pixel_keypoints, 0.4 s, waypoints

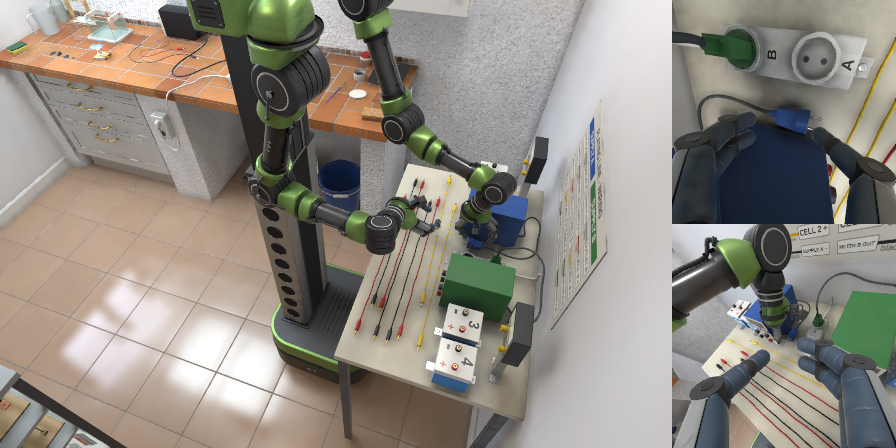R 261 -20 1205, 78 7 63, 27 86 -43, 29, tips 0 -24 146, 12 22 146, -12 22 146. L 458 38 1406, 29 63 72, -91 -5 41, 61, tips 0 40 145, 12 -38 147, -12 -39 147. Base. Camera 1180, -4 -65 -76

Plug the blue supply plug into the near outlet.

R563482498589473500596501499t500500500i500500500m500500500 L644494514624519518652530525t500500500i500500500m500500500 B500500500
